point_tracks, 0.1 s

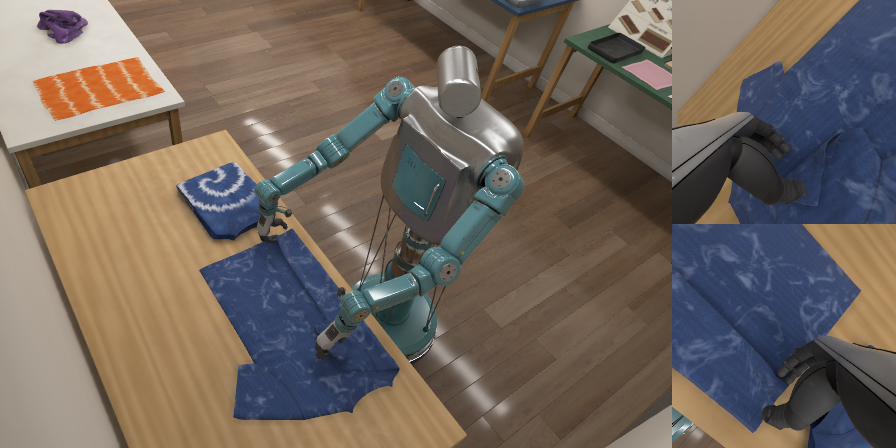R -209 33 1872, 43 28 86, -70 70 13, 45, tips 15 17 124, 21 77 125, 4 77 125. L -11 380 1591, 13 52 85, 81 -54 20, 44, tips 15 -18 125, 21 -76 126, 4 -76 126. Base. Camera 1504, 12 -66 -75
0: (259.8, 222.9, 1.769)
1: (284.1, 225.8, 1.868)
2: (272.0, 238.1, 1.876)
3: (0.015, 0.017, 0.124)
4: (0.021, 0.077, 0.125)
5: (0.004, 0.077, 0.125)
10: (325.7, 331.9, 1.490)
11: (339.6, 338.8, 1.598)
12: (323.0, 350.9, 1.585)
13: (0.015, -0.018, 0.125)
14: (0.021, -0.076, 0.126)
15: (0.004, -0.076, 0.126)
base: (0.000, 0.000, 0.000)

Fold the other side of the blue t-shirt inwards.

0: (260.5, 218.5, 1.752)
1: (282.8, 224.2, 1.856)
2: (269.4, 236.2, 1.858)
3: (0.015, 0.016, 0.124)
10: (328.4, 327.8, 1.480)
11: (340.2, 337.1, 1.588)
12: (322.7, 349.1, 1.570)
13: (0.015, -0.017, 0.125)
14: (0.021, -0.077, 0.126)
15: (0.004, -0.077, 0.126)
